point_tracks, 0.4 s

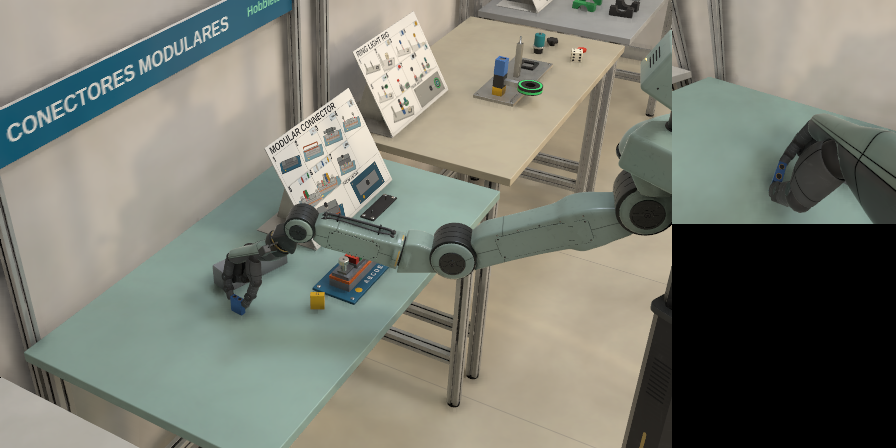R -231 171 2093, -21 93 30, -77 -35 54, 16, tips 19 31 149, 21 79 150, 8 54 76, -13 50 68. Base. Camera 1335, -1 -84 -55
0: (246.7, 248.7, 2.058)
1: (242.9, 298.5, 2.083)
2: (232.1, 292.6, 2.103)
3: (0.019, 0.031, 0.149)
4: (0.021, 0.079, 0.150)
5: (0.008, 0.054, 0.076)
6: (-0.013, 0.050, 0.068)
base: (0.000, 0.000, 0.000)

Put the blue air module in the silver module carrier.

0: (256.0, 233.2, 2.035)
1: (247.9, 280.7, 2.074)
2: (241.5, 276.7, 2.084)
3: (0.021, 0.042, 0.146)
4: (0.022, 0.070, 0.147)
6: (-0.014, 0.051, 0.067)
